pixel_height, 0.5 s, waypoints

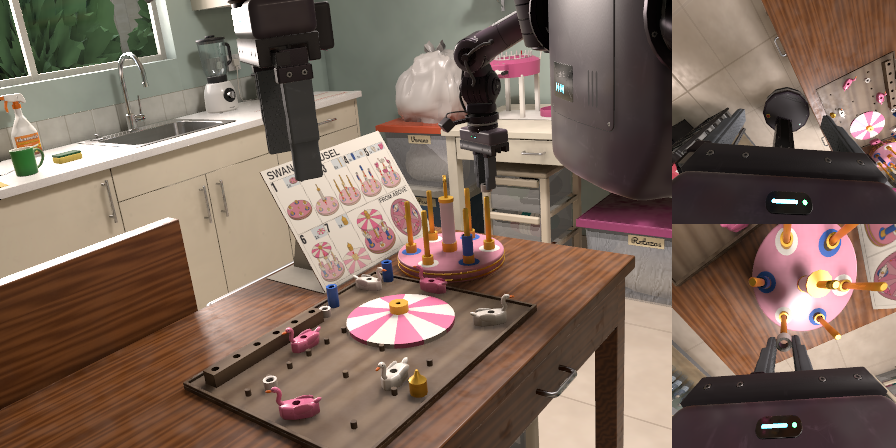R 280 404 1399, 0 100 0, -43 0 90, 22. L -51 108 541, 0 100 0, -26 0 96, 110. Base. Camera 586, -4 31 95, 99 13 0

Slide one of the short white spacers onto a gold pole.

R486202135500500500478 L290149478 B500500500
